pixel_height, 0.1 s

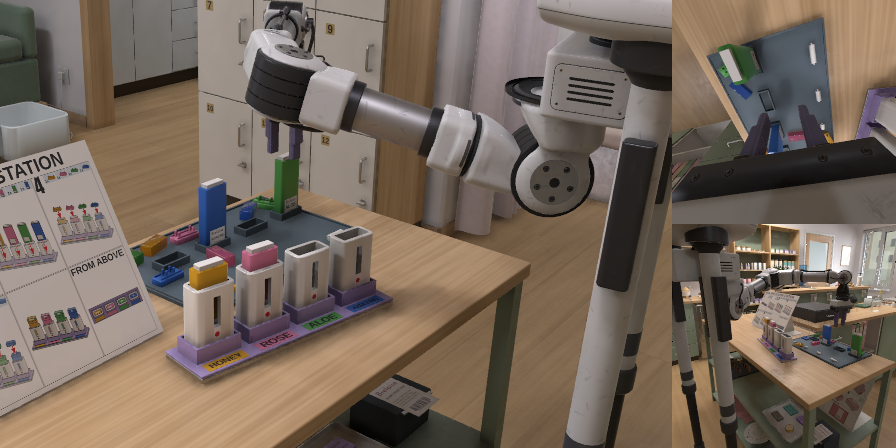R -68 530 1572, 1 100 -1, 78 -1 -63, 40. Base. Camera 702, 2 39 92, 100 -5 0

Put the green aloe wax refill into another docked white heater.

R285139169501497501500 B500500500
